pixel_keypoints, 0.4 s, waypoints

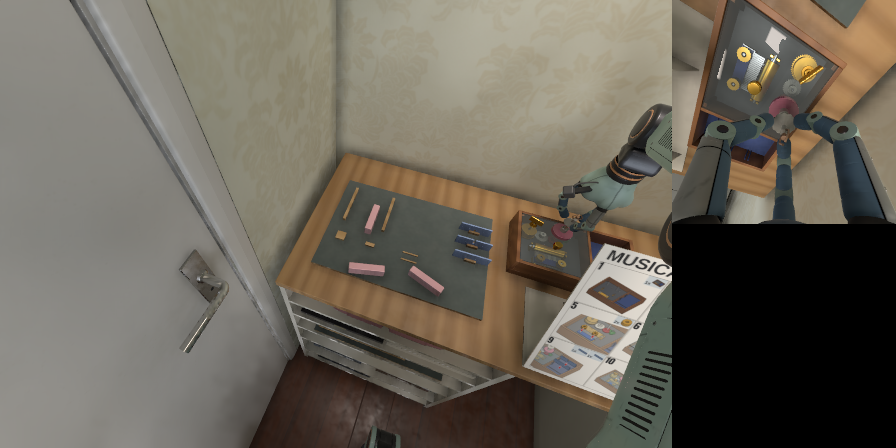R 560 -12 719, 3 57 82, 36 -77 52, 27, tips 0 -22 147, 18 11 146, -19 11 147. Base. Camera 699, 0 -58 -82

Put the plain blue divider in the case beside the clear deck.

R777432480741499480740473486t500499500i501501500m500500500 B500500500
